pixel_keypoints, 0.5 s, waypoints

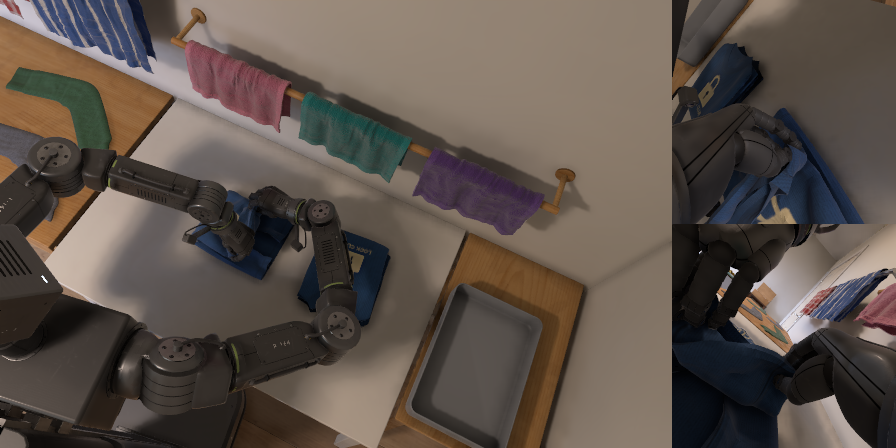R -199 -37 1269, -56 12 82, -70 -59 -40, 0, tips 14 40 101, 18 52 105, 4 51 105, -11 46 103, -23 47 91. L -247 66 1216, -32 29 90, -84 -53 -13, 0, tips 15 -43 101, 26 -47 106, 3 -43 104, -10 -40 102, -23 -41 92. Base. Camera 1999, 8 -42 -90

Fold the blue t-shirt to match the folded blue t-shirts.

R442465500425481501419474502t502517491i499484494m500492496r500500500l500501500 L405520502394537502401543502t501484490i491515493m501505497r500500500l500499500 B500500500
